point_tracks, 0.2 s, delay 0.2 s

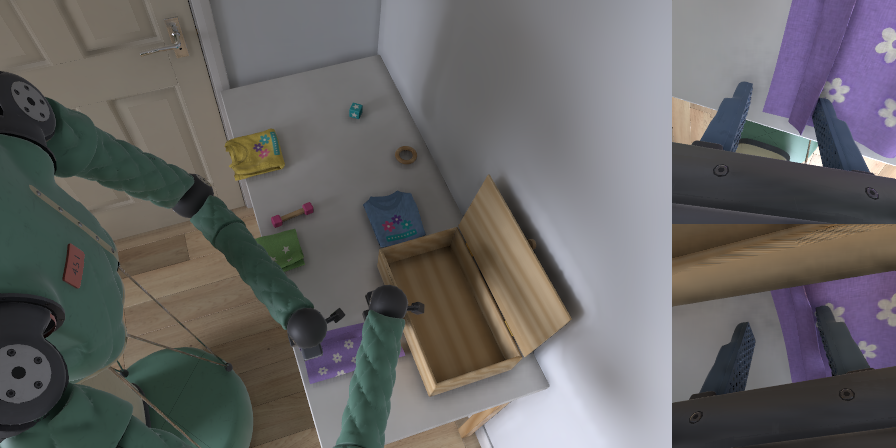R 107 249 1421, -5 33 94, 30 91 -30, 52. L -74 298 1394, -5 33 94, 30 91 -30, 52. Base. Camera 2155, -1 -51 -86
0: (382.1, 310.3, 1.307)
1: (371.7, 305.3, 1.431)
2: (380.6, 331.8, 1.410)
10: (306.3, 332.7, 1.281)
11: (310.3, 353.0, 1.383)
12: (302.4, 325.8, 1.405)
base: (0.000, 0.000, 0.000)

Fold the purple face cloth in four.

0: (379.5, 303.8, 1.316)
1: (369.4, 299.4, 1.440)
2: (378.1, 325.7, 1.419)
10: (304.3, 325.9, 1.290)
11: (308.4, 346.6, 1.392)
12: (300.7, 319.7, 1.414)
